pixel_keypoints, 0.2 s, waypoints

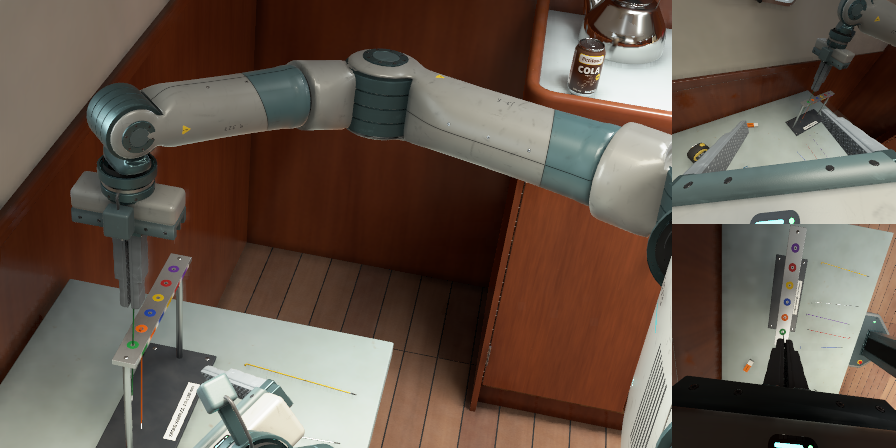R -260 91 1429, -8 81 59, 98 18 -12, 3. L -169 200 1102, -54 -5 84, 67 -63 39, 128. Camera 1215, 8 -81 -58

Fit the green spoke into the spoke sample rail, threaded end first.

R294557529288661527307667527 L384841500382724500273870500
